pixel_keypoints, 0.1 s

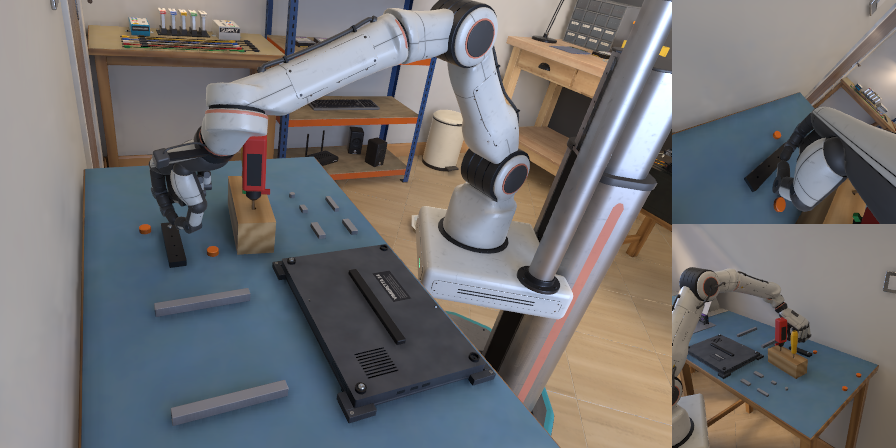R -286 3 865, -14 84 52, -72 -45 53, 0, tips 24 54 155, 26 77 157, 9 61 91, -14 58 81, -31 58 74. Base. Camera 1345, 13 -84 -52

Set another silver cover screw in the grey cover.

R355410449359508453353499454t501507497i501494497m500502499r500502498l500501499 B500500500
